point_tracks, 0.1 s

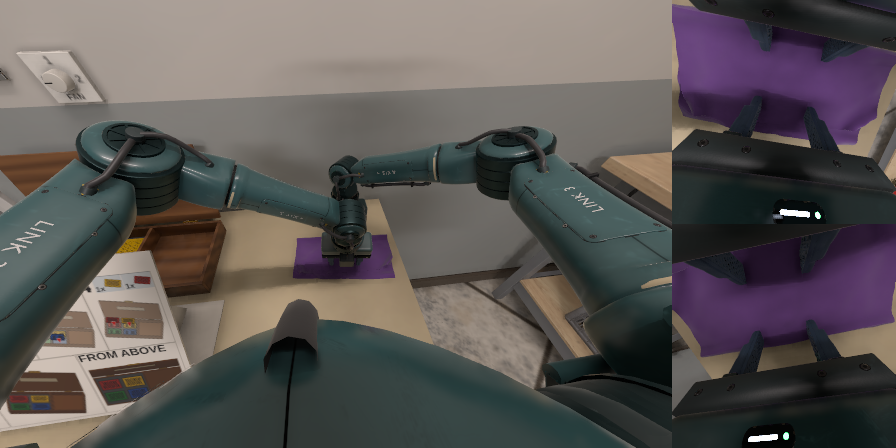R 23 40 648, 1 76 65, -100 5 -5, 60. L 24 96 593, 0 50 87, 100 0 0, 60. Base. Head -8 48. Camera 526, 0 -67 -74
0: (343.7, 202.8, 0.570)
1: (356.7, 236.1, 0.650)
2: (329.0, 237.5, 0.646)
10: (345.8, 239.8, 0.489)
11: (359.0, 259.4, 0.593)
12: (328.9, 259.4, 0.593)
base: (0.000, 0.000, 0.000)
head: (-0.140, 0.836)

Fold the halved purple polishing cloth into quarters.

0: (343.7, 204.3, 0.574)
1: (356.5, 237.2, 0.654)
2: (329.0, 238.6, 0.650)
10: (346.0, 241.4, 0.493)
11: (359.0, 260.6, 0.597)
12: (329.2, 260.6, 0.597)
head: (-0.139, 0.836)
